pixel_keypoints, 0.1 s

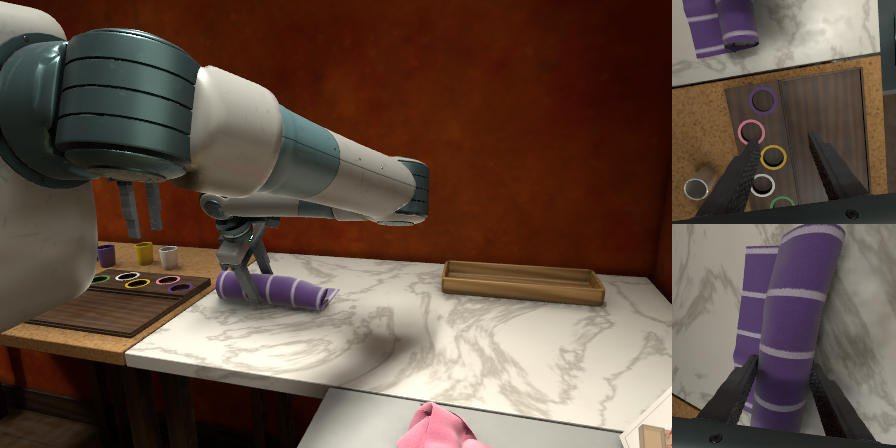R -168 140 1021, 18 75 64, -26 66 -70, 63. L -428 11 1018, 4 97 25, -31 25 -92, 60. Base. Camera 422, -4 -97 -25

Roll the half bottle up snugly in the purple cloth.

R415523524433575506420604506 L302427500 B500500500
